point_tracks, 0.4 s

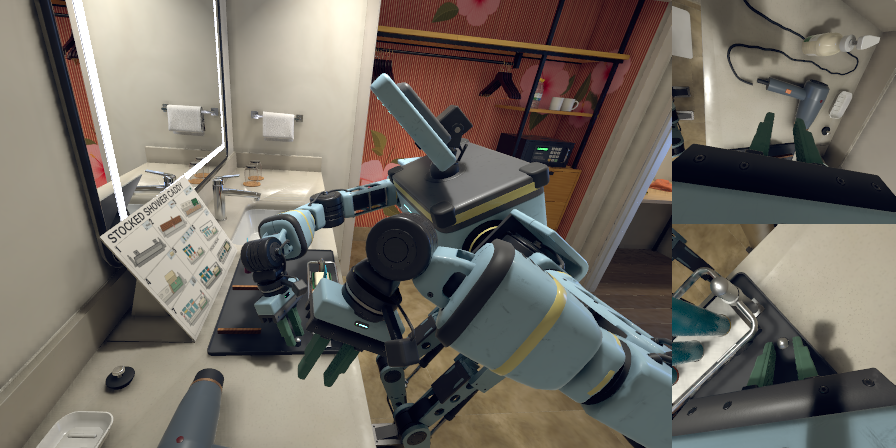R -96 258 716, 30 93 23, -42 34 -84, 26. L -24 195 410, -48 83 30, -87 -40 -28, 28. Base. Camera 567, 8 -91 -41
0: (275.8, 289.2, 0.689)
1: (298.6, 328.4, 0.735)
2: (288.2, 341.2, 0.697)
10: (362.6, 302.0, 0.374)
11: (300.8, 364.9, 0.403)
12: (332.9, 374.6, 0.417)
base: (0.000, 0.000, 0.000)

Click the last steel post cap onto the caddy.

0: (276.0, 289.7, 0.690)
1: (298.7, 328.8, 0.737)
2: (288.3, 341.6, 0.699)
10: (362.7, 301.7, 0.374)
11: (300.8, 364.6, 0.404)
12: (332.9, 374.3, 0.417)
